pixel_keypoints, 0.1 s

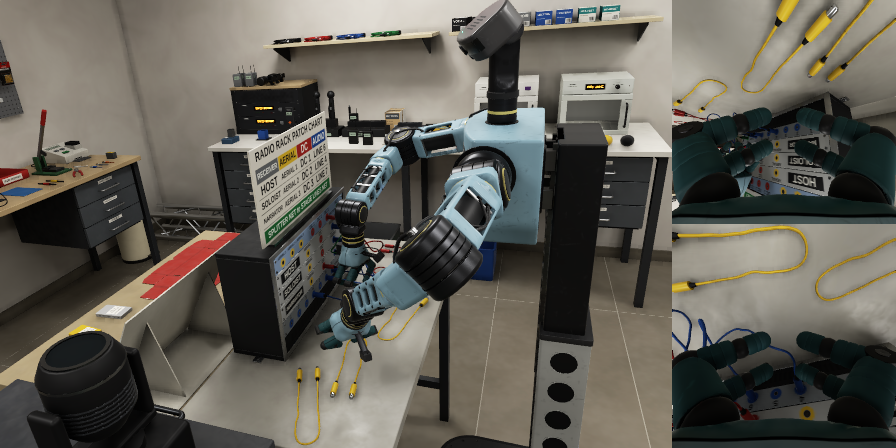R 55 174 1377, 7 92 39, -58 35 -73, 22, tips 19 -19 109, 19 19 109, -19 19 109, -19 -19 109. L 15 258 1158, -17 49 85, -93 22 -31, 21, tips 19 18 109, 19 -19 109, -19 -19 109, -19 19 109. Base. Camera 1607, -8 -92 -38

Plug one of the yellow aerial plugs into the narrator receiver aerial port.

R535531490543587485534593495t500499500i500500500m500501500r500500500 L516640500498668501513663499t500500500i500500500m500501500r500500500 B500500500
